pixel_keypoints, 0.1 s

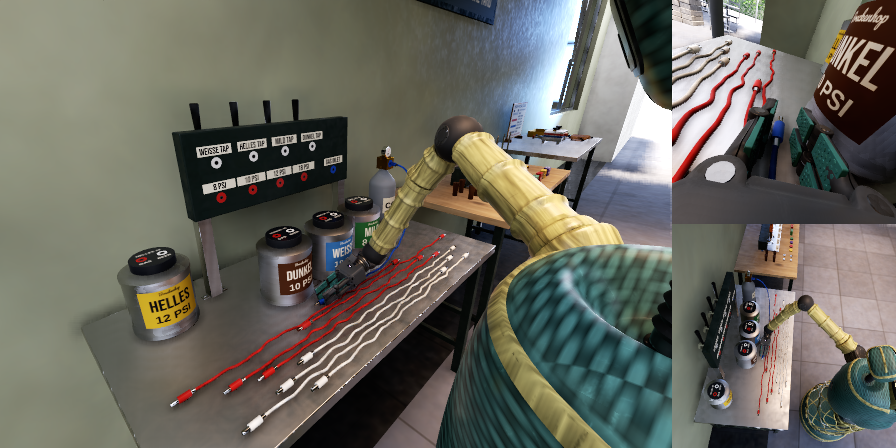R -36 221 1029, -73 51 -44, -64 -31 70, 28. Base. Camera 638, 0 -92 -39

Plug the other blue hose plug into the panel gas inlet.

R516571499495610496483597502 B500500500
